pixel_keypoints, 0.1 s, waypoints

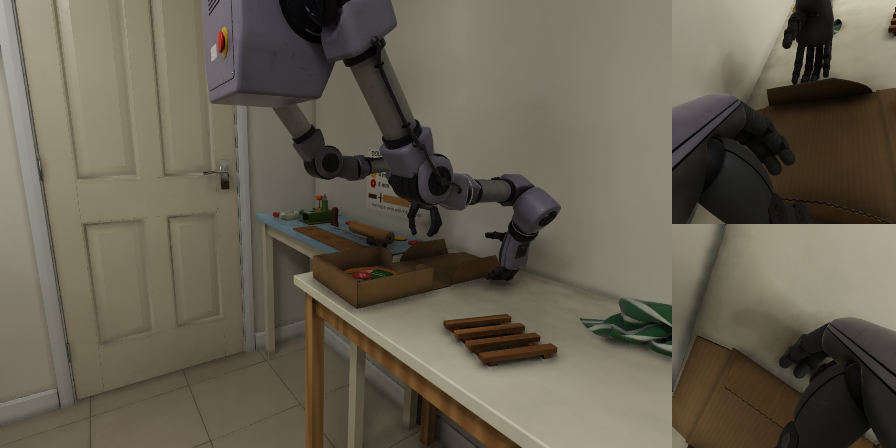R 436 82 1015, -29 10 95, 28 96 -2, 90, tips 15 -6 124, 25 99 125, 5 99 125, -15 99 122, -39 97 106. L 279 25 1196, -10 100 -1, -87 -8 49, 35, tips 15 -22 124, 23 -72 125, 5 -72 126, -13 -72 121, -33 -73 110. Base. Camera 370, 2 -98 -22

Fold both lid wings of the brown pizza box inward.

R691541499652516499662570499t500500500i500500500m500500500r500500500l500500500 L585457486575511505593514490t500500500i500500500m500499500r500500500l500500500 B500500500
